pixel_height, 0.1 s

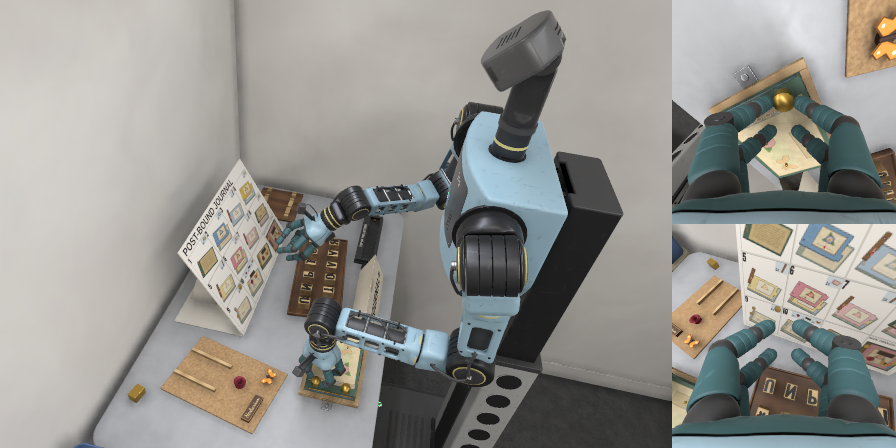R -50 886 939, -75 65 -13, -17 0 99, 16, tips 19 -16 131, 19 16 131, -19 16 131, -19 -16 131. L 60 1033 670, 5 100 5, -78 1 63, 20, tips 18 17 131, 19 -19 131, -19 -16 131, -19 17 131. Base. Camera 1083, 6 64 76, 100 -9 0

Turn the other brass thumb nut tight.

R285248197t500500500m500500501 L321373050500513500483t500487494i500520491m500517492r500483492 B500500500
